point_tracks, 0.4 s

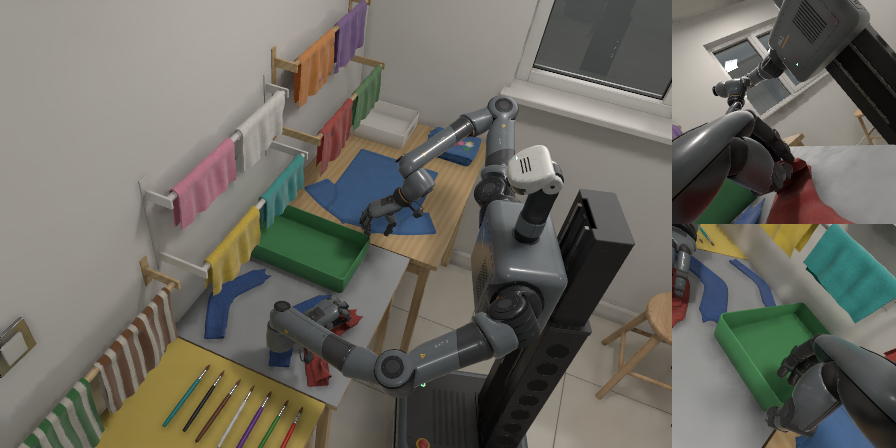R 131 24 1760, -6 73 69, -100 -9 0, 40, tips 17 19 123, 26 75 124, 6 75 124, -15 75 121. L 20 279 1617, 47 28 83, -63 77 9, 0, tips 16 -45 121, 24 -57 125, 6 -60 126, -13 -54 121. Base. Camera 1346, 7 -73 -68
0: (381.1, 202.0, 1.678)
1: (385.9, 231.4, 1.760)
2: (367.1, 229.7, 1.760)
3: (0.017, 0.019, 0.123)
4: (0.026, 0.075, 0.124)
5: (0.006, 0.075, 0.124)
6: (-0.015, 0.075, 0.121)
10: (321.4, 312.8, 1.516)
11: (339.6, 321.6, 1.617)
12: (343.9, 316.4, 1.616)
13: (0.016, -0.045, 0.121)
14: (0.024, -0.057, 0.125)
15: (0.006, -0.060, 0.126)
16: (-0.013, -0.054, 0.121)
base: (0.000, 0.000, 0.000)

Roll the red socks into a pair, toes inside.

0: (381.2, 202.0, 1.678)
1: (386.0, 231.4, 1.760)
2: (367.1, 229.7, 1.760)
5: (0.006, 0.074, 0.124)
10: (324.2, 308.8, 1.513)
11: (339.2, 321.3, 1.614)
12: (347.8, 311.4, 1.612)
13: (0.017, -0.027, 0.124)
14: (0.025, -0.064, 0.124)
15: (0.006, -0.065, 0.124)
16: (-0.014, -0.065, 0.121)
